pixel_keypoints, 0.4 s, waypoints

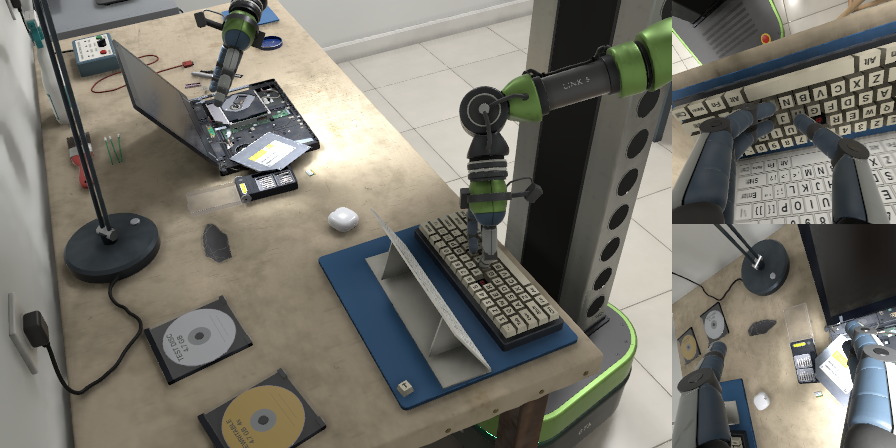R -219 -248 1253, -35 90 26, -16 -33 93, 126, tips 0 -75 146, 12 74 147, -12 74 147. L 244 46 1106, 8 76 65, 1 65 -76, 20, tips 0 19 145, 12 -18 146, -12 -19 147. Base. Camera 824, -7 -76 -64

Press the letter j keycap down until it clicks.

R403210500383312500384294500 L648459485643541506638507502t500500500i500500500m500500500 B500500500
